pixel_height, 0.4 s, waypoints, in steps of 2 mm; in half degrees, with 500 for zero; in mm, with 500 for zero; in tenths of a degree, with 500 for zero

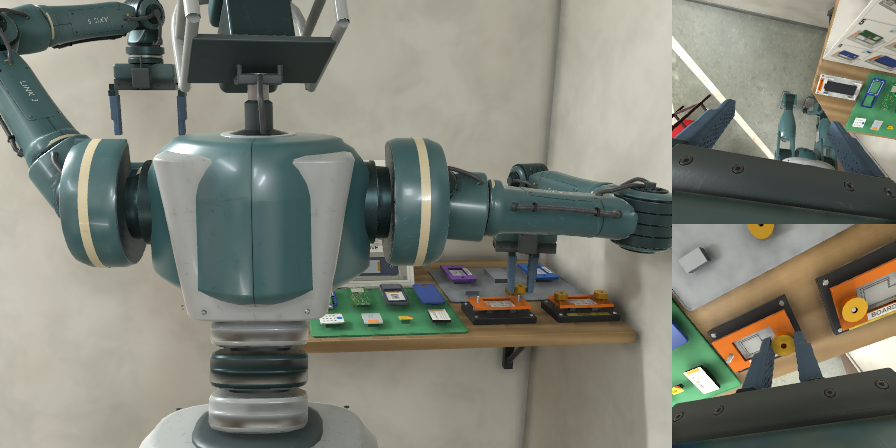R 362 399 1149, 0 100 0, 99 0 -12, 24. L -356 105 1205, 0 100 0, 100 0 4, 110. Base. Camera 1312, 0 23 97, 100 -1 0

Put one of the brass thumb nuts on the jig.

R519290451500500500490 L149128603 B500500500
